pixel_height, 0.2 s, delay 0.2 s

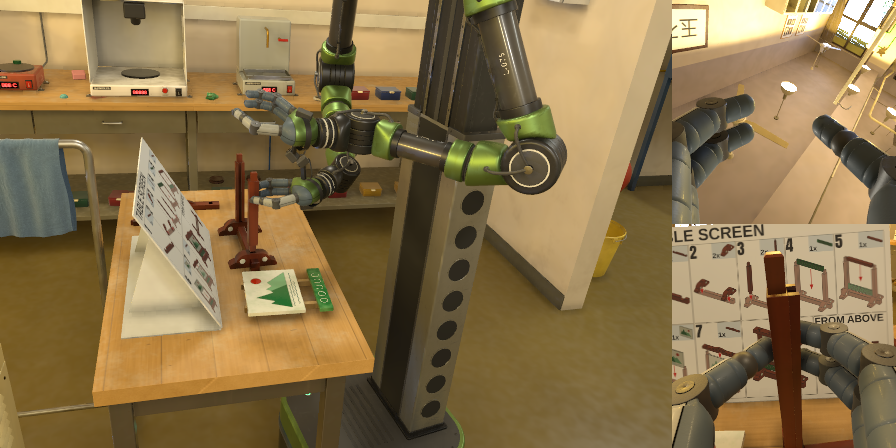R -141 541 1195, -96 9 -25, -26 -3 97, 10, tips 0 -13 144, 12 14 145, -12 14 146. L -153 310 1110, -94 -25 23, -28 22 -93, 41, tips 0 30 145, 12 -29 146, -12 -29 146. Base. Camera 721, 4 45 89, 100 -8 0

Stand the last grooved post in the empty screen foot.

R255201168500500500490t500524488i500480491m500475488 L245106411500500500499t500500500i500500500m500500500 B500500500
